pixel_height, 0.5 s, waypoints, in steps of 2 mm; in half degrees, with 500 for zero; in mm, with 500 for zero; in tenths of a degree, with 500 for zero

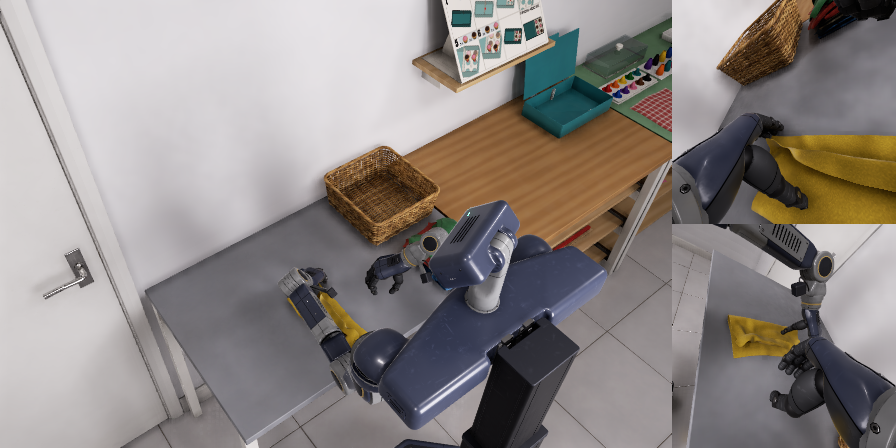R 135 1483 1131, -9 100 -1, -100 -9 -3, 34, tips 15 22 124, 21 71 125, 4 71 125, -12 72 122, -28 74 109. L -65 1573 1182, 2 100 5, -33 5 -94, 96, tips 15 13 123, 21 -106 124, 4 -106 125, -12 -106 121, -28 -104 102. Base. Camera 2389, 0 73 69, 100 0 0

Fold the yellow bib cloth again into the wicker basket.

R382289453500500500499t500500500i500500500m500500500r500499500l500500500 L317292408500500500500t500497501i500500501m500500500r500500500l500500500 B500500500
